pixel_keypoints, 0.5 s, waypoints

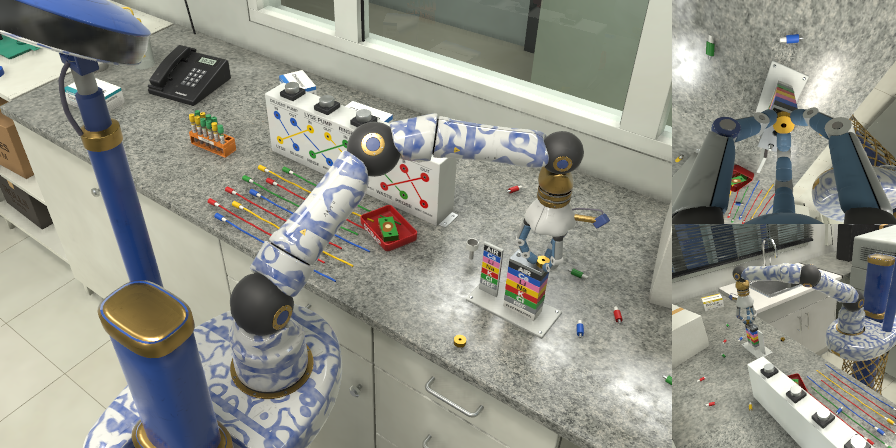R 406 69 1417, 6 77 64, -74 46 -49, 19, tips 0 -18 147, 15 8 146, -15 8 146. Base. Camera 2036, -5 -77 -64

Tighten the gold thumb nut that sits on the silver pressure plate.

R712480500710545499699557502t500499500i501500500m499500500 B500500500
